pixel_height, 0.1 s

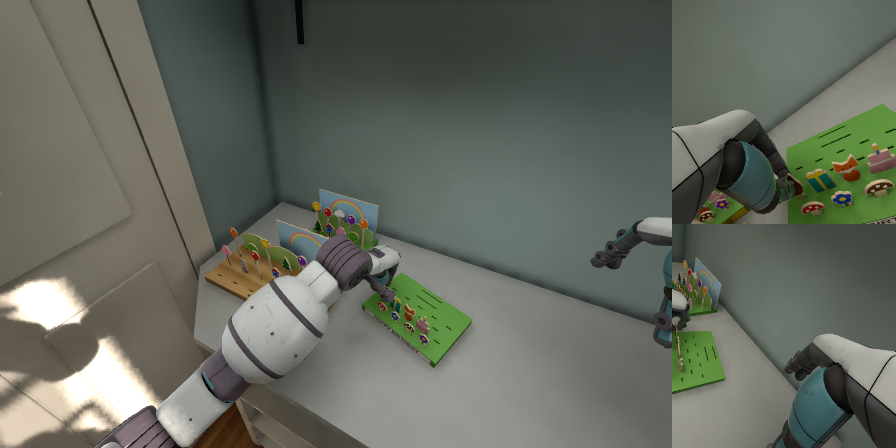R 444 361 305, 0 100 0, 13 0 99, 119, tips 21 -14 152, 30 130 154, 6 130 155. L 120 608 533, 10 98 15, -57 18 -80, 0, tips 21 -50 152, 25 -68 154, 9 -56 79. Base. Head 7 37. Camera 685, 0 61 79, 100 0 0

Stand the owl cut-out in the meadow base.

R632291323 L382286072t501491497i502510496m500500500
